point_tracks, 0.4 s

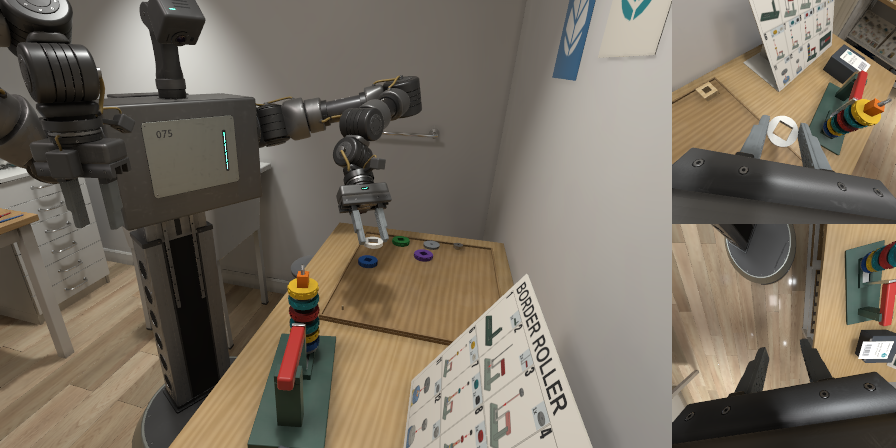R -365 -7 571, -1 92 40, 100 4 -6, 45. L 79 28 798, 19 91 -38, -96 10 -25, 40. Camera 1377, 1 -92 -40
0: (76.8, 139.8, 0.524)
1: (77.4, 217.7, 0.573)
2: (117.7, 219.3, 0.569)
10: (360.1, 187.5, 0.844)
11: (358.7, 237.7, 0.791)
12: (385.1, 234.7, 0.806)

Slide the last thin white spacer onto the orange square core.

0: (76.2, 140.2, 0.524)
1: (77.0, 218.1, 0.573)
2: (117.3, 219.6, 0.569)
10: (324.8, 183.4, 0.766)
11: (323.2, 238.5, 0.715)
12: (348.2, 235.7, 0.727)
